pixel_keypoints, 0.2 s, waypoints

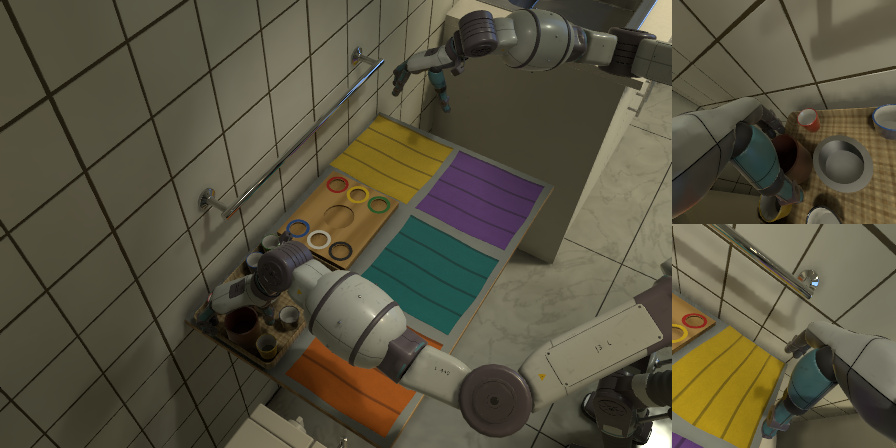R 224 -331 1689, 2 63 78, -85 -40 34, 119, tips 21 -14 152, 30 130 154, 6 130 155. L -207 212 1399, 2 63 77, 100 -7 3, 100, tips 22 3 153, 30 -118 155, 6 -118 154. Base. Camera 1278, -2 -63 -78

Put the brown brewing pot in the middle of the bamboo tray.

R588254500 L397600502429642501380647502t499491500i500505500m500507500 B500500500
